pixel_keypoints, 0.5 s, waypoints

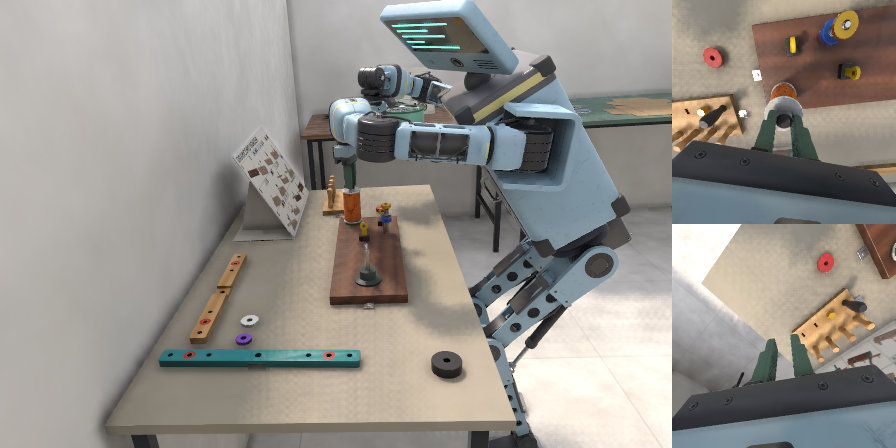R 132 -292 1734, 7 92 38, -55 35 -76, 20. L 44 -123 1495, 7 92 38, -39 38 -84, 21. Base. Camera 617, -7 -92 -38

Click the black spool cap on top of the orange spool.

L511386504512446509515442498
